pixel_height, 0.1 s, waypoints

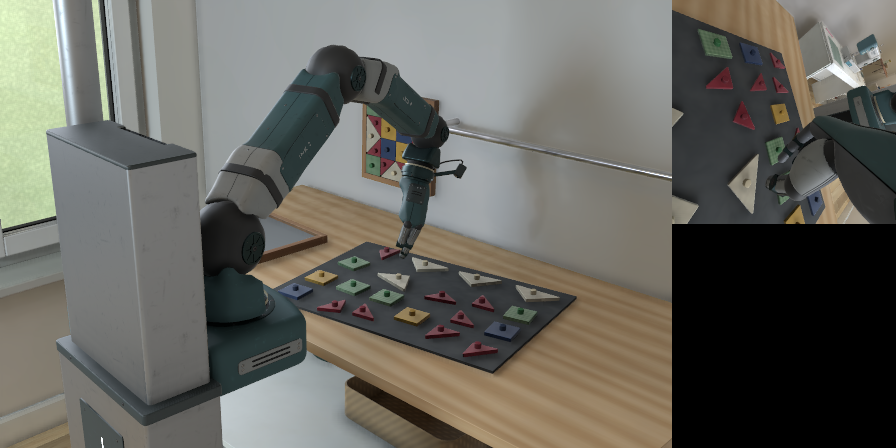R 138 614 1561, -21 94 26, -16 23 -96, 13, tips 15 27 125, 15 66 125, 6 43 75. Base. Camera 710, 0 34 94, 100 0 0

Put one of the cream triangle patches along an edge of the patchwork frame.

R402247090489512498499t500500499i500500500m500500500 B500500501
